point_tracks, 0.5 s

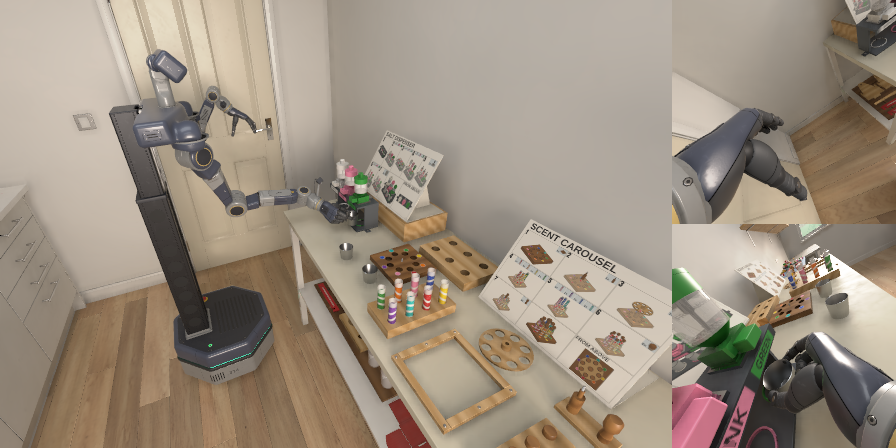R 66 -41 1517, 90 22 39, 24 50 -84, 32, tips 15 14 124, 15 78 126, 6 45 63, -10 43 56, -22 42 50. L -498 -493 1802, 4 86 51, -91 24 -34, 96, tips 15 12 123, 21 -106 124, 4 -106 125, -13 -107 122, -28 -104 102. Base. Camera 803, -4 -86 -51
0: (325.7, 207.6, 1.470)
1: (348.0, 211.3, 1.538)
2: (351.2, 216.7, 1.495)
3: (0.015, 0.014, 0.124)
4: (0.015, 0.078, 0.126)
5: (0.006, 0.045, 0.063)
6: (-0.010, 0.043, 0.056)
7: (-0.022, 0.042, 0.050)
10: (238.7, 108.8, 1.741)
11: (231.9, 133.3, 1.783)
12: (253.5, 130.2, 1.822)
13: (0.015, 0.012, 0.123)
14: (0.021, -0.106, 0.124)
15: (0.004, -0.106, 0.125)
16: (-0.013, -0.107, 0.122)
17: (-0.028, -0.104, 0.102)
base: (0.000, 0.000, 0.000)

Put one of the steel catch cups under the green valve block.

0: (335.0, 207.2, 1.480)
1: (357.3, 211.6, 1.542)
2: (359.7, 215.4, 1.511)
3: (0.016, 0.029, 0.122)
4: (0.017, 0.065, 0.124)
6: (-0.010, 0.044, 0.055)
7: (-0.021, 0.042, 0.050)
